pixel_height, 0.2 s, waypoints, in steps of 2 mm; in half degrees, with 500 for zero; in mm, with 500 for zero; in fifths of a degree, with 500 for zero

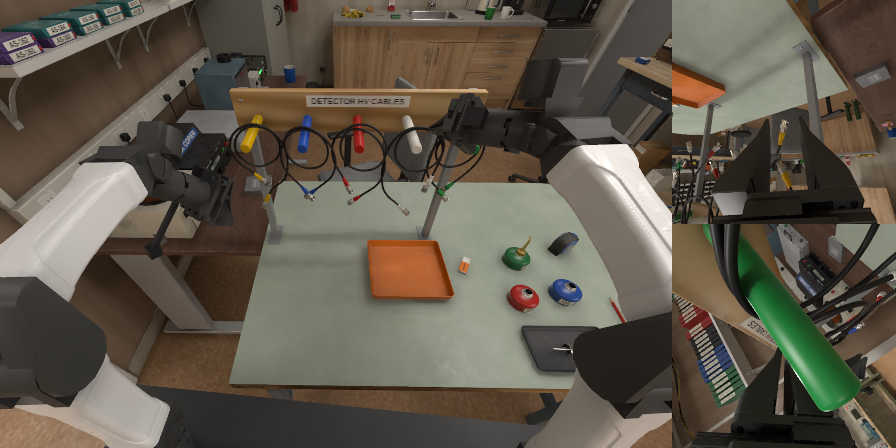R 196 271 521, -72 23 66, -29 76 -58, 4. L -253 451 447, 37 75 54, -83 2 55, 30. Head 5 46. Camera 1508, 0 72 70, 100 0 0

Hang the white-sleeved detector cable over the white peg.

R434129618500500500512 L223219528500500500500
